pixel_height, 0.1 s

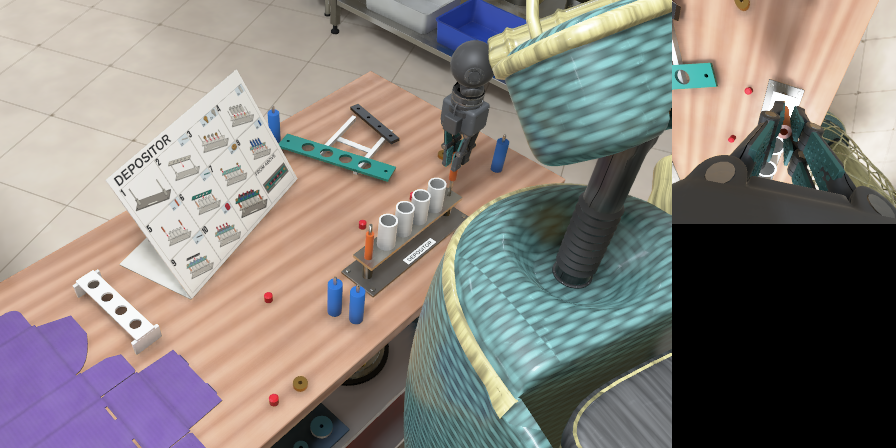R 273 928 1095, 1 100 1, 71 0 -70, 11. Base. Camera 1106, 1 72 69, 100 -2 0

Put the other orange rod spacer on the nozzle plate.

R454166149500500500489 B500500500
